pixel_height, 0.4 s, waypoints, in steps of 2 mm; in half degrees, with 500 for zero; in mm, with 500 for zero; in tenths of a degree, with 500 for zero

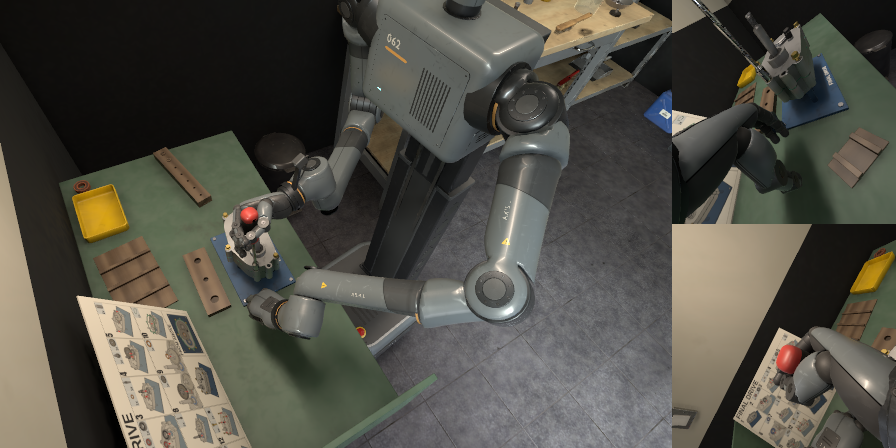R -113 671 408, -18 -1 -98, -95 27 17, 0, tips 15 48 115, 23 38 117, 6 38 116, -13 54 122. L -58 927 366, 0 100 0, 79 0 -62, 58, tips 16 -9 124, 27 -84 125, 6 -84 125, -13 -40 67. Base. Camera 1807, 8 82 57, 99 -10 0

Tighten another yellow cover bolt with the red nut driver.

R241242568501500502500t500497501i500503501m500503500r500504500 L271315440500500501499t500500500i501500500m500500500r500500500 B500500500
